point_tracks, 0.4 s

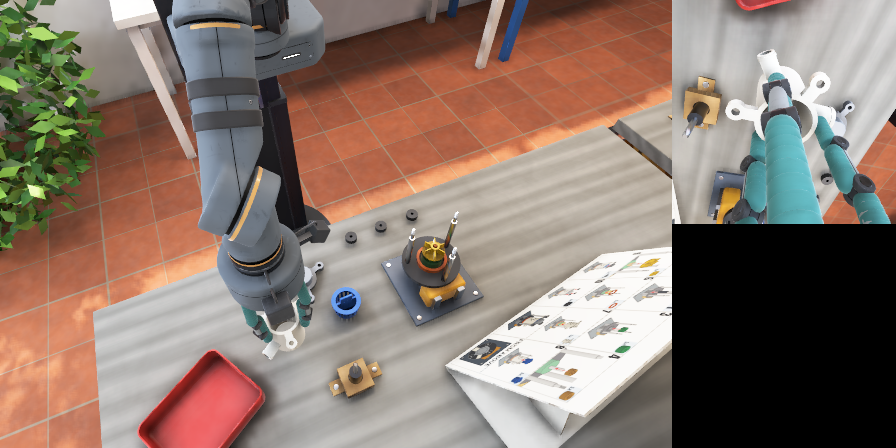R -86 148 640, 3 58 82, -99 -8 10, 56. Base. Camera 1581, -4 -58 -81
0: (268.3, 281.8, 0.542)
1: (304.6, 318.9, 0.636)
2: (257.7, 314.0, 0.643)
base: (0.000, 0.000, 0.000)

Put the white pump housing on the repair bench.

0: (276.3, 299.2, 0.590)
1: (306.6, 331.5, 0.684)
2: (267.9, 327.4, 0.691)
